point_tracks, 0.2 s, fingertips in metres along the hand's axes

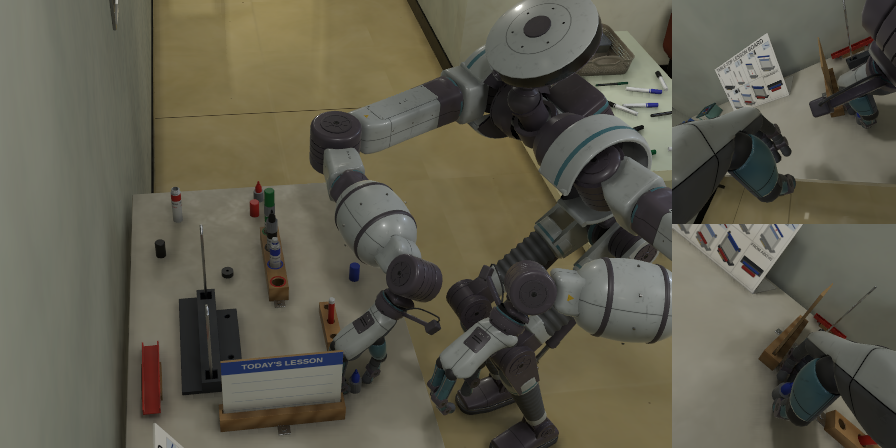R 39 311 1792, -4 78 62, -94 18 -29, 30, tips 21 33 153, 33 83 154, 9 84 154. L 221 312 1640, -4 78 62, 80 -35 49, 31, tips 21 -33 153, 34 -84 155, 9 -84 154. Base. Camera 1384, 4 -78 -62
0: (357.7, 335.9, 1.717)
1: (366.2, 375.4, 1.799)
2: (342.9, 381.1, 1.785)
3 thumb: (0.021, 0.033, 0.153)
4 index: (0.033, 0.083, 0.154)
5 middle: (0.009, 0.084, 0.154)
10: (464.0, 347.7, 1.565)
11: (465.4, 387.1, 1.653)
12: (445.2, 399.4, 1.628)
13 thumb: (0.021, -0.033, 0.153)
14 index: (0.034, -0.084, 0.155)
15 middle: (0.009, -0.084, 0.154)
base: (0.000, 0.000, 0.000)

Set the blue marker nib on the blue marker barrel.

0: (358.0, 336.2, 1.719)
1: (365.0, 376.0, 1.799)
2: (344.6, 381.0, 1.787)
3 thumb: (0.021, 0.036, 0.153)
4 index: (0.033, 0.080, 0.154)
5 middle: (0.009, 0.080, 0.154)
10: (464.3, 347.4, 1.565)
11: (465.8, 386.8, 1.652)
12: (445.3, 399.2, 1.627)
14 index: (0.033, -0.084, 0.155)
